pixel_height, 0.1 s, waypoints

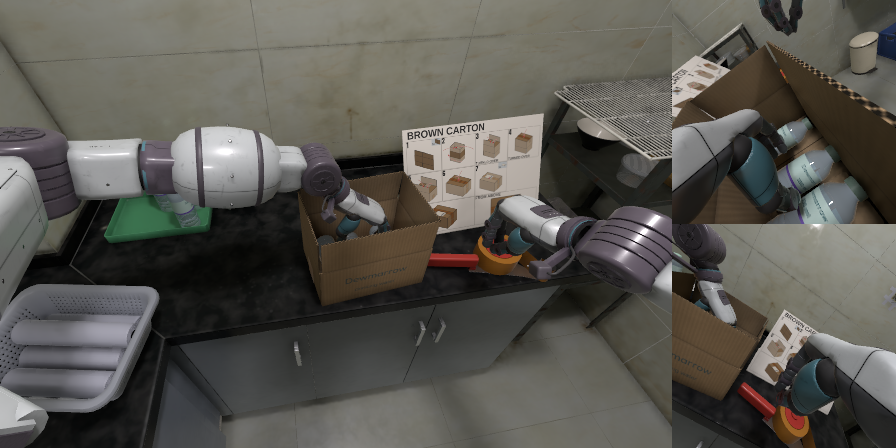R 318 494 425, -4 96 27, -16 -27 95, 0, tips 20 52 152, 31 65 155, 5 65 154. L 58 618 530, -10 100 -3, -96 -10 -26, 62, tips 22 -16 153, 30 -99 154, 6 -99 154. Base. Head 20 46. Camera 702, 0 72 70, 100 0 0

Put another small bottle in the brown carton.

R494243208500500500500t501502499i499497499 L358237108502500499501t500501500i500499500m500499500 B500500500 E499500
